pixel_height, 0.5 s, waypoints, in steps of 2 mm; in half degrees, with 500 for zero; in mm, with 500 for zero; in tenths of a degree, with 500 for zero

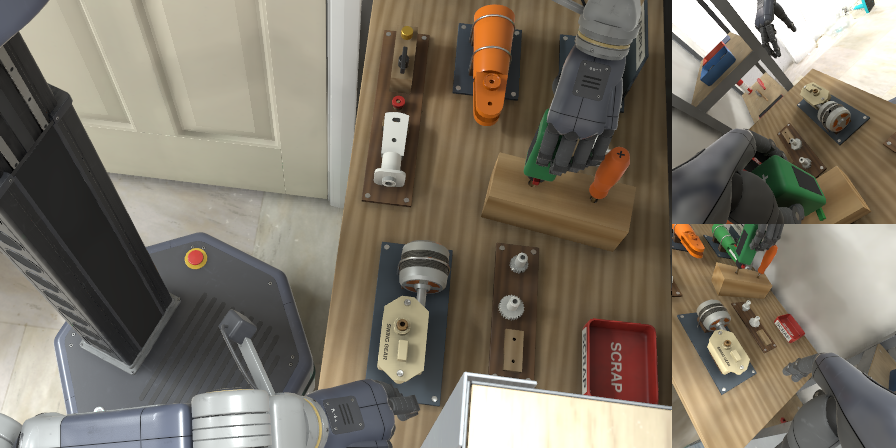R 21 937 180, 0 100 0, 95 0 31, 96, tips 15 -12 123, 24 105 124, 6 106 125, -10 40 66, -21 39 60. L 275 929 526, 0 100 0, 27 0 96, 38, tips 15 -20 125, 21 -73 126, 4 -74 126, -12 -69 122, -28 -71 109. Base. Camera 1935, 1 91 41, 100 -1 0

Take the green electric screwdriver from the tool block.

R349421499t500500500i500500500m500500500r500500500l500500500 L556132512500500500483t503469490i499519495m500511497r500502500l500502500
